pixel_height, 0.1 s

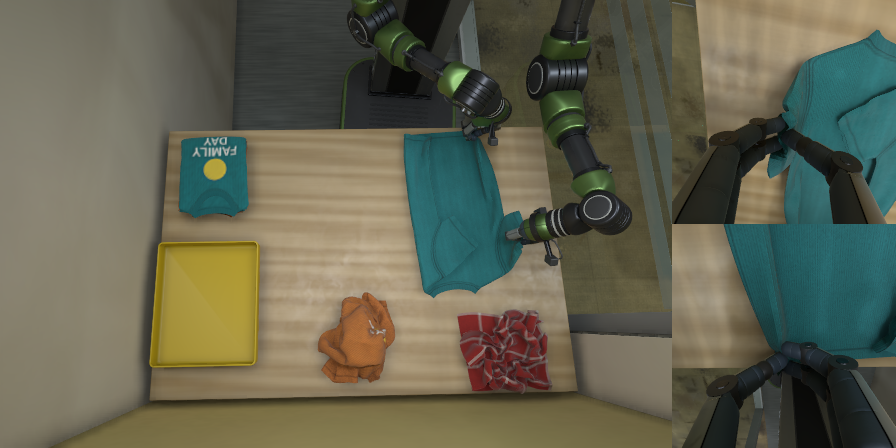R 387 1054 491, 2 100 0, -100 2 -9, 0, tips 0 -5 142, 12 6 144, -12 6 144. L 464 1019 200, 1 100 1, -100 1 -8, 0, tips 0 6 142, 12 -7 145, -12 -7 145. Base. Camera 1093, 1 97 22, 100 -1 0

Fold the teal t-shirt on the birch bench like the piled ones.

R475132041t500513493i500489495m500489495 L519236077500500499500t500486493i500513494m500513494
